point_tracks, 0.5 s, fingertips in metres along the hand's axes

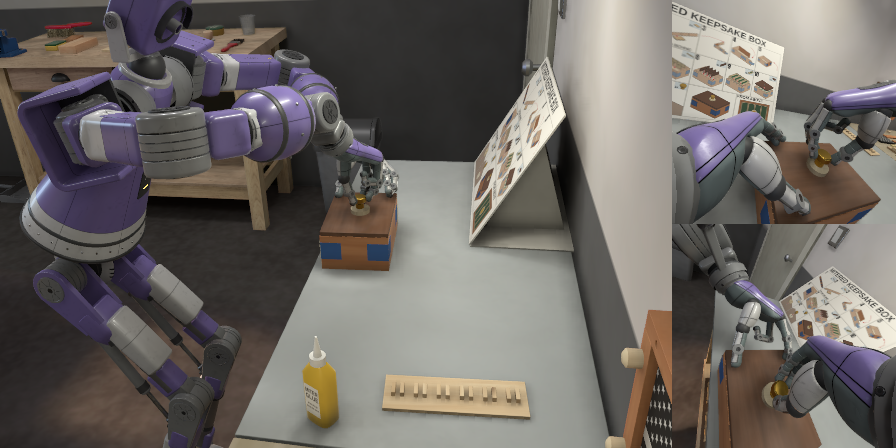R 47 -55 1255, 6 89 46, 79 -33 53, 18, tips 14 30 124, 24 63 126, 6 62 125, -10 40 63. L 58 -67 1324, -6 91 -42, -98 4 21, 89, tips 19 4 125, 23 -99 126, 9 -99 125, -10 -41 65. Base. Camera 1507, -6 -89 -46
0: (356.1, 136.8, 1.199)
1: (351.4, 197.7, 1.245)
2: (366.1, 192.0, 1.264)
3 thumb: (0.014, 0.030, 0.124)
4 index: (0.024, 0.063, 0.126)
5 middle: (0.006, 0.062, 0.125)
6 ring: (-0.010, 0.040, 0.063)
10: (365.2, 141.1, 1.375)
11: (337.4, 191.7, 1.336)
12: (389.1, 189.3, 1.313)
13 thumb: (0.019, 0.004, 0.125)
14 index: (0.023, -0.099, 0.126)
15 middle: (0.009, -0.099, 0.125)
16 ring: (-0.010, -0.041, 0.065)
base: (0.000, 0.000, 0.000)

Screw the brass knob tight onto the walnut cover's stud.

0: (356.8, 137.1, 1.200)
1: (353.5, 194.5, 1.258)
2: (364.7, 195.4, 1.252)
3 thumb: (0.017, 0.047, 0.119)
4 index: (0.022, 0.052, 0.123)
5 middle: (0.006, 0.055, 0.122)
6 ring: (-0.010, 0.041, 0.058)
10: (365.5, 142.9, 1.377)
11: (337.3, 193.4, 1.338)
12: (389.1, 191.6, 1.316)
13 thumb: (0.015, 0.005, 0.125)
15 middle: (0.006, -0.098, 0.126)
